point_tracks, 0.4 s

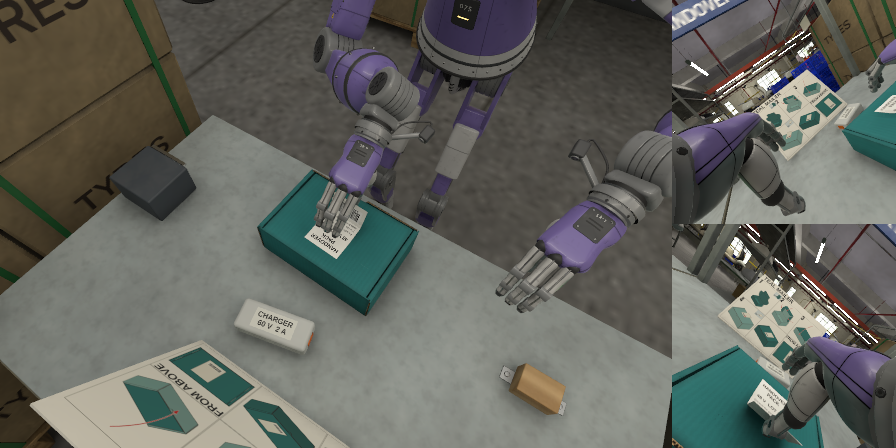R 15 -15 666, -26 72 65, -41 53 -74, 77, tips 16 1 125, 21 92 126, 4 92 125, -12 92 122. L 268 79 538, -30 68 67, 70 -32 64, 76, tips 15 -1 124, 21 -92 125, 4 -92 126, -12 -93 122. Base. Camera 702, 2 -51 -86
0: (363.7, 159.4, 0.588)
1: (353.3, 201.6, 0.702)
2: (332.1, 228.9, 0.630)
3: (0.016, 0.001, 0.125)
4: (0.021, 0.092, 0.126)
5: (0.004, 0.092, 0.125)
6: (-0.012, 0.092, 0.122)
10: (580.4, 220.6, 0.458)
11: (530.7, 264.0, 0.569)
12: (505.8, 291.3, 0.507)
13: (0.015, -0.001, 0.124)
14: (0.021, -0.092, 0.125)
15: (0.004, -0.092, 0.126)
16: (-0.012, -0.093, 0.122)
base: (0.000, 0.000, 0.000)

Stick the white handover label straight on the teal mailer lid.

0: (356.7, 168.8, 0.587)
1: (353.4, 202.7, 0.708)
2: (330.8, 235.3, 0.645)
3: (0.016, 0.000, 0.125)
4: (0.021, 0.092, 0.125)
6: (-0.012, 0.093, 0.122)
10: (580.5, 220.6, 0.458)
11: (530.8, 264.0, 0.569)
12: (505.8, 291.4, 0.507)
15: (0.004, -0.093, 0.126)
